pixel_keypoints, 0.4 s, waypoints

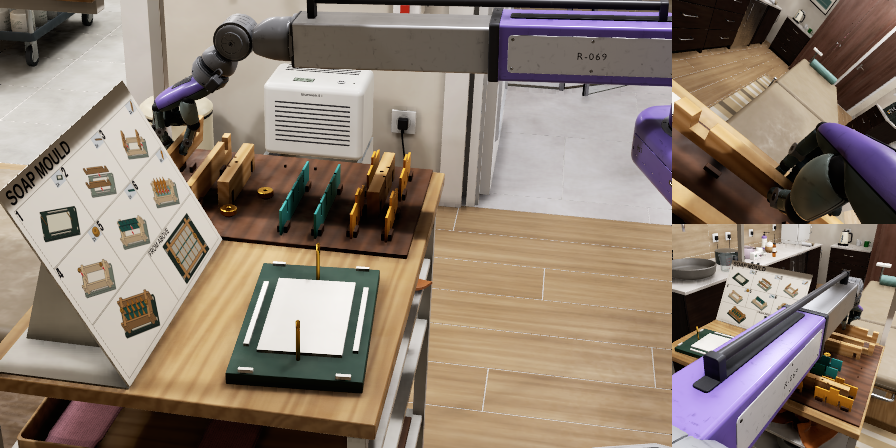R -279 -136 1957, -1 89 45, -98 -10 17, 8, tips 15 36 123, 22 59 121, 4 59 121, -9 31 78, -18 32 70. Base. Camera 851, 1 -89 -45

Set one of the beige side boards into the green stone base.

R384266477392367478381365478t500512496i499494498m500497499r500500499l500500500
